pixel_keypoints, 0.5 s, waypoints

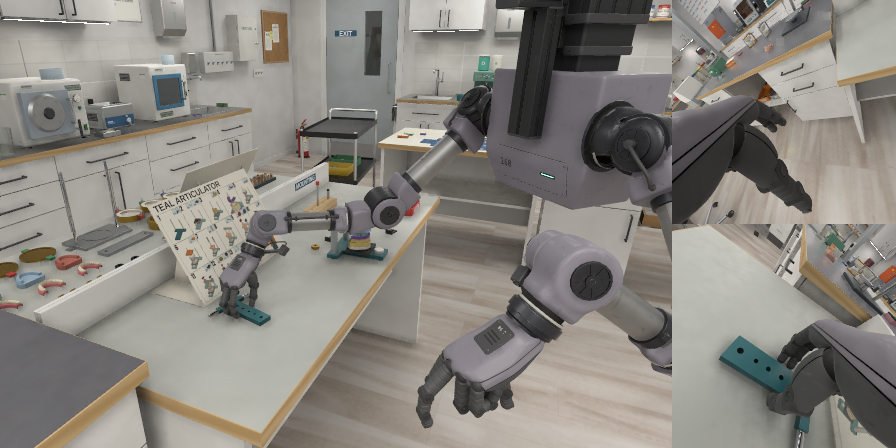R -241 217 1169, 0 93 37, -59 30 -75, 44, tips 15 17 124, 23 76 126, 5 76 125, -11 40 66, -27 38 60. L 170 236 585, 0 93 37, 98 -6 17, 96, tips 15 10 124, 26 -103 125, 5 -104 125, -11 -40 66, -27 -37 59. Base. Camera 650, 0 -93 -37

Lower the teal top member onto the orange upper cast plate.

R403562500412618492401628508t502524495i499486497m500488497r500500498l500500497 L640653501t500500500i500500500m500500500r500500500l500500500 B500500500
